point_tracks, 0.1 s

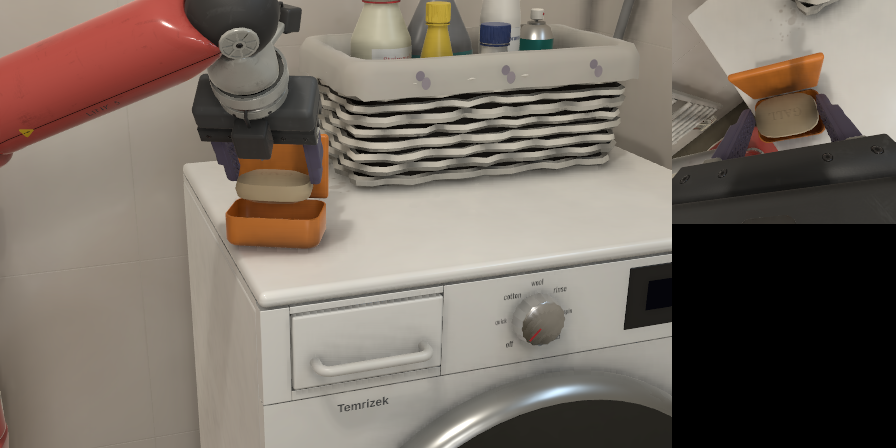R -63 -57 941, 9 52 85, 99 5 -13, 75. Camera 345, -1 -94 -34
0: (253.3, 91.8, 0.839)
1: (227.3, 165.6, 0.948)
2: (319.0, 169.2, 0.935)

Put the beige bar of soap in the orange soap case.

0: (253.5, 95.5, 0.841)
1: (231.4, 169.0, 0.948)
2: (315.3, 172.2, 0.937)
